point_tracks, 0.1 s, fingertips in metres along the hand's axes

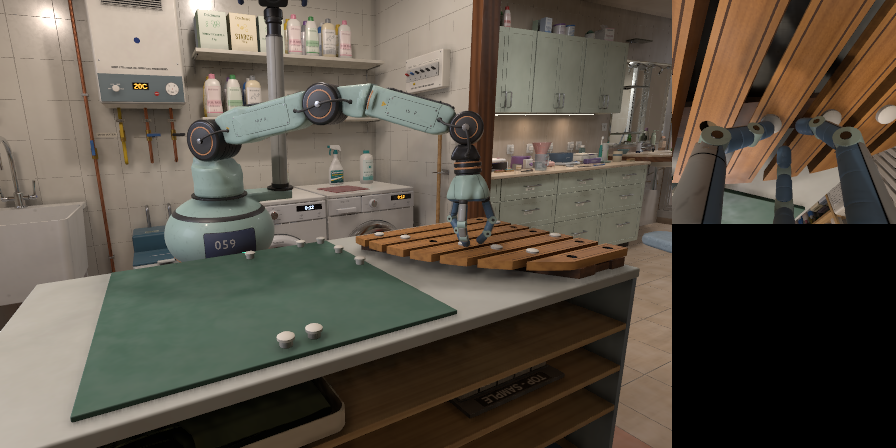R 312 33 900, 7 99 14, 43 10 -90, 31, tips 0 -21 143, 21 12 147, -21 13 147. Base. Camera 294, -3 -98 -21
0: (467.0, 186.0, 0.883)
1: (460.3, 235.8, 0.923)
2: (476.4, 238.7, 0.878)
3 thumb: (0.000, -0.021, 0.143)
4 index: (0.021, 0.012, 0.147)
5 middle: (-0.021, 0.013, 0.147)
base: (0.000, 0.000, 0.000)

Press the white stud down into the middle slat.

0: (468.0, 191.0, 0.883)
1: (460.3, 240.7, 0.924)
2: (479.1, 244.0, 0.871)
3 thumb: (0.000, -0.032, 0.149)
4 index: (0.024, 0.014, 0.147)
5 middle: (-0.023, 0.014, 0.147)
